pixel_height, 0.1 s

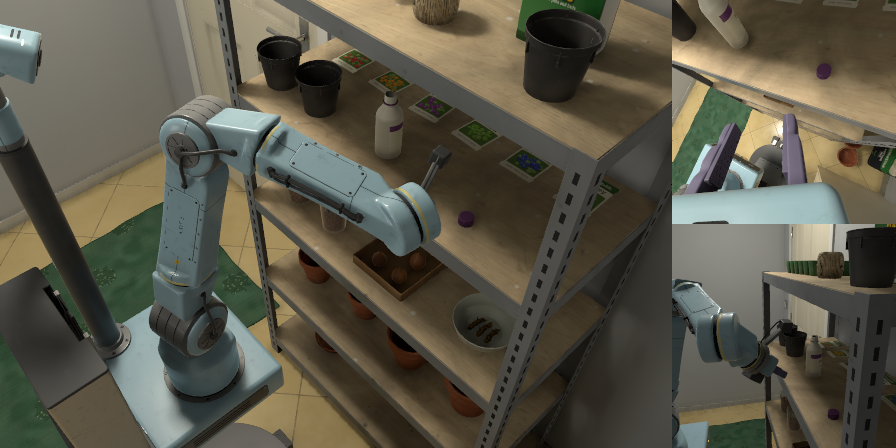R 124 758 745, 21 62 75, 95 5 -31, 48. Base. Camera 901, -1 73 68, 100 2 0

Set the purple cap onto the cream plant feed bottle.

R438209113504500497500 B500500500
